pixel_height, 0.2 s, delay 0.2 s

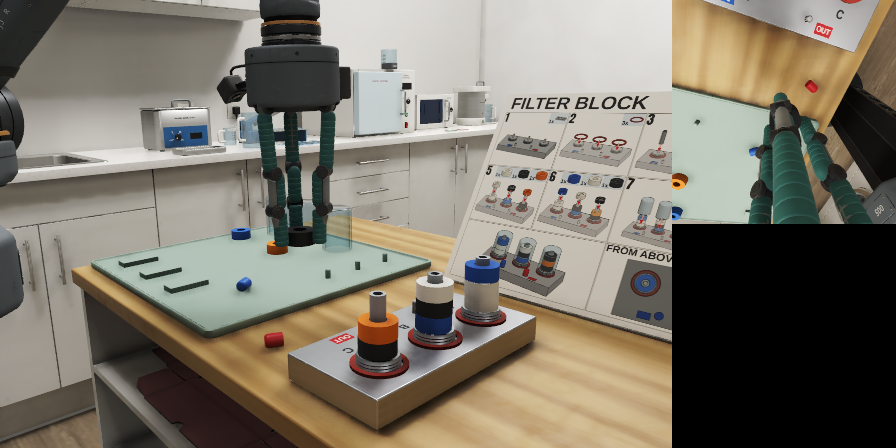R -45 147 622, 0 100 0, 19 0 -98, 33. Base. Camera 267, 0 22 98, 100 2 0

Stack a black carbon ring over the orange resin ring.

R339232138500500500496
